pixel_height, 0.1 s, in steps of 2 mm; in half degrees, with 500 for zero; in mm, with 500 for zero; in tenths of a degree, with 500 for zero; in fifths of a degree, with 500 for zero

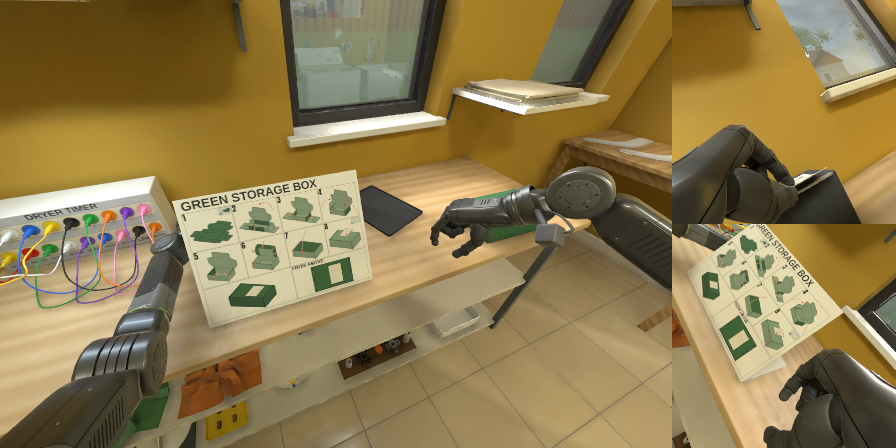R 231 364 372, -14 98 10, -81 -17 57, 18, tips 15 24 125, 15 69 125, 6 43 74, -10 40 66, -21 39 60. L -341 469 653, 32 53 78, -1 83 -56, 0, tips 15 -41 124, 17 -53 125, 6 -44 71, -10 -40 63, -21 -39 56. Base. Head 0 35. Camera 1358, 0 63 77, 100 0 0

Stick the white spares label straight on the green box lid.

R446245497500500500501t500500500i500500500m500500500r500500500l500500500 L223204453500501500500t500494498i500507498m500500497r500500497l501499499 B500500500
